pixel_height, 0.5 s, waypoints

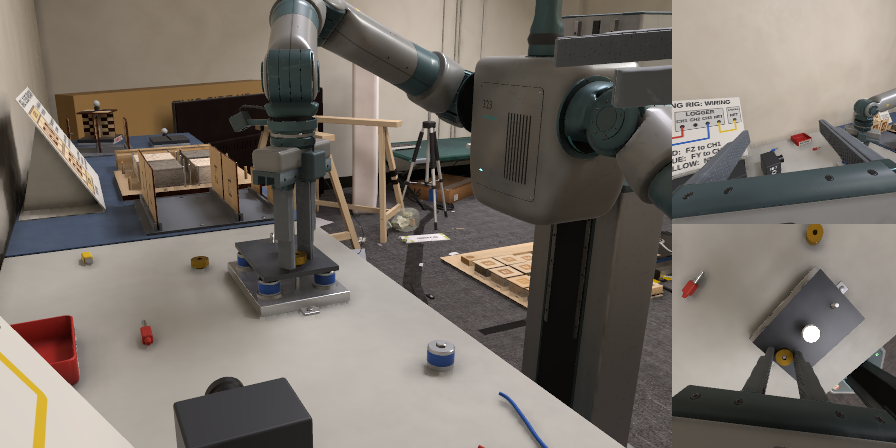R -61 300 832, 0 100 0, 52 0 85, 37. L 200 19 470, -100 7 6, 5 -15 99, 128. Base. Camera 371, 0 29 96, 100 1 0

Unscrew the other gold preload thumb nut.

R295253072500497500483 L596066353500500500500 B500500500
